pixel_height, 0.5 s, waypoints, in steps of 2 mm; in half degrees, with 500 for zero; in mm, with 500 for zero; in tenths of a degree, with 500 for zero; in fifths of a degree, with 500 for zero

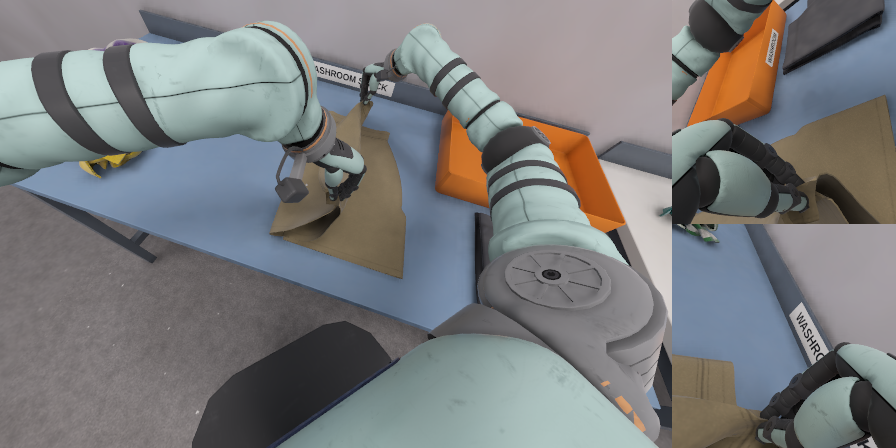R 119 364 635, -13 99 3, -46 -9 88, 0, tips 14 31 105, 18 41 105, 4 39 105. L 30 293 229, -9 100 2, -92 -7 -39, 0, tips 14 -36 105, 18 -48 106, 4 -46 106. Base. Head -29 49. Camera 1275, 9 86 50, 99 -10 0

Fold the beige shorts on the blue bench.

R352094456500500500500t505540475i497477486m501487491 L335194491500500500500t505460474i498526485m500514492 B477478500
